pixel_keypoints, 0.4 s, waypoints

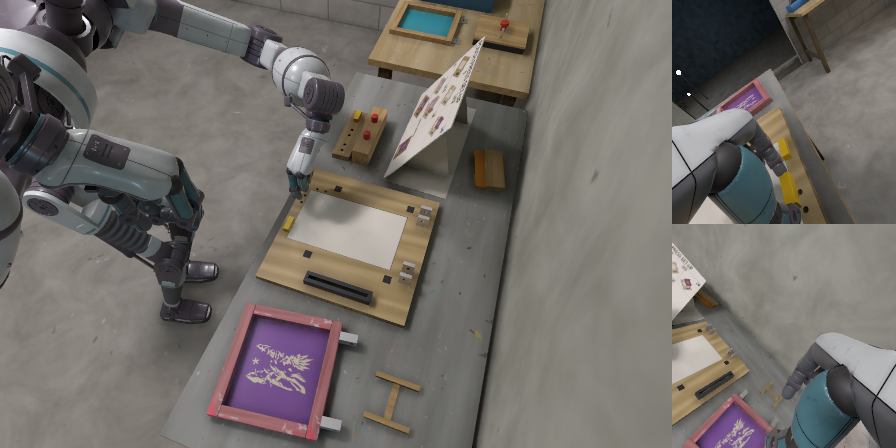R -230 -4 586, 0 57 82, 100 0 0, 26, tips 22 26 153, 22 90 155, 9 54 93. L -91 -102 1195, -1 60 80, 32 -75 57, 23, tips 21 -28 153, 22 -86 154, 9 -56 78. Base. Camera 997, 0 -57 -82

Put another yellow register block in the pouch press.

R296402500312493500349493500t500500501i500500500m500500500 L465401511469442506466452514t501481496i503517495m500500500 B500500500
